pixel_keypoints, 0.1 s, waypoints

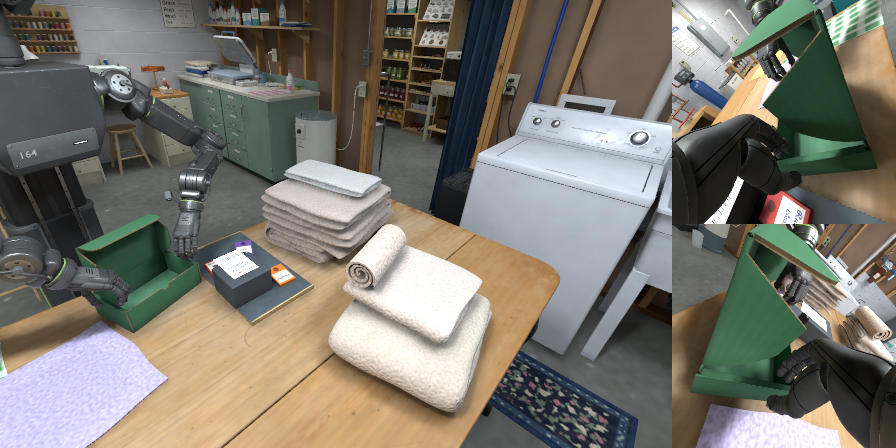R -531 179 767, -5 84 54, 79 -30 53, 27, tips 13 20 105, 18 59 106, 3 59 105, -10 59 102, -23 61 91. L -431 79 942, -7 86 50, -1 -50 87, 26, tips 13 -20 105, 18 -59 105, 3 -59 105, -10 -59 102, -23 -61 92. Base. Camera 654, 3 -86 -51

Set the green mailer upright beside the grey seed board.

R258557512265621513285613501t500500500i500499500m500500500r500499500l500499500 L341490504352536508348552502t499501500i500501500m499501499r500500500l500501500 B500499500
